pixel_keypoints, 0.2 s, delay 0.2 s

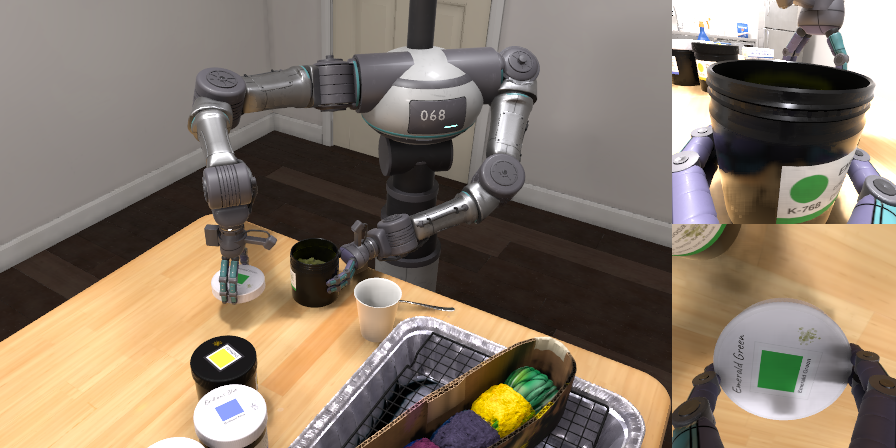R -158 91 982, 0 85 53, -15 52 -84, 79, tips 0 -47 97, 8 43 97, -8 43 97. L -30 82 1030, -82 36 -44, -57 -44 70, 71, tips 0 42 96, 8 -41 97, -8 -41 97. Camera 660, 0 -85 -53

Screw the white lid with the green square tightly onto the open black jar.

R419430478425510474424554485t500543499i500466498m500465498 L537531500469554495494588505t500459494i500536496m500536496
